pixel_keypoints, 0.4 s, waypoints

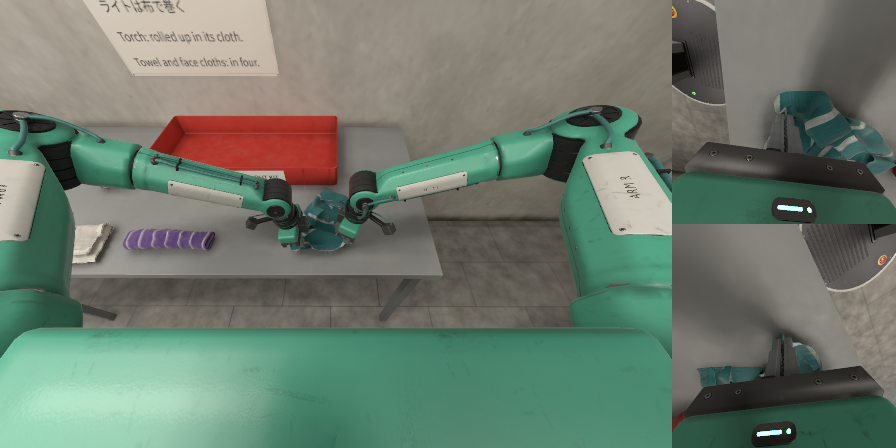R 35 45 675, -14 57 81, -43 70 -57, 2. L -109 57 689, 14 56 82, -1 -82 57, 2. Base. Head 0 55. Camera 628, 0 -57 -82

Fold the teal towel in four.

R520485501513515505509527497 L453494500465519504465533497 B500500500
